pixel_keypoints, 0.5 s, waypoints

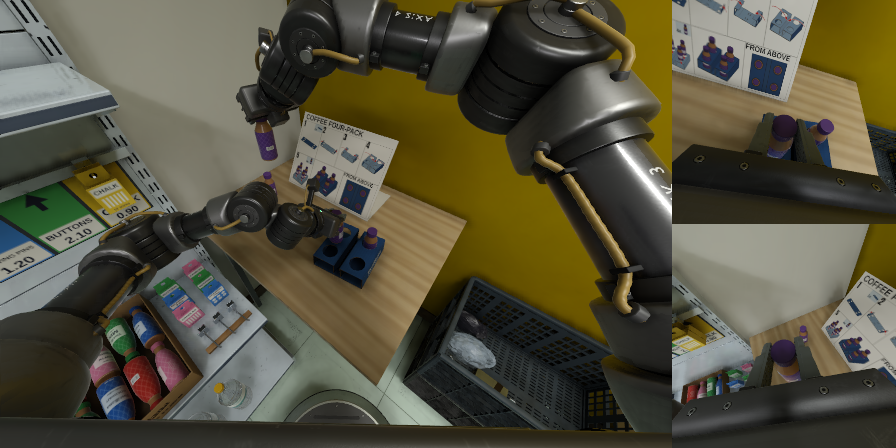R -174 -246 511, -52 -8 85, 78 -45 43, 29. L 2 -26 636, 46 -15 87, 84 40 -38, 29. Base. Head 1 47. Camera 619, 0 -68 -73

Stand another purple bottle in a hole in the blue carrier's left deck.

R438305500419339513428336488 L488484576511480572506476554 B500500500
